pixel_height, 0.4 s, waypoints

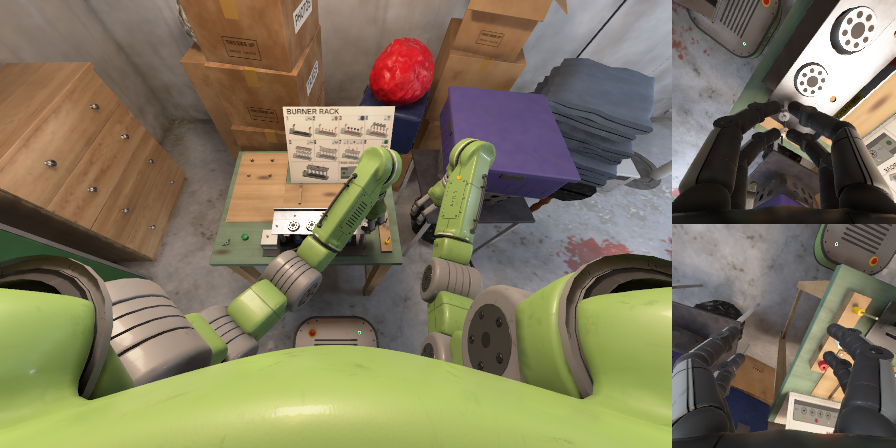R 324 651 392, 0 100 0, -94 0 -35, 98, tips 18 -57 147, 18 56 147, -18 56 147, -18 -57 147. L 94 628 340, 0 100 0, -58 0 81, 7, tips 18 11 146, 18 -11 147, -18 -11 146, -18 11 146. Base. Head 0 62. Camera 794, 0 88 47, 100 0 0

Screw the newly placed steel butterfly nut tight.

R431211142500499500501t500500500i500500500m500500500r500500500 L365222158500572499499t500500500i500501500m500500500r500500500 B500500500
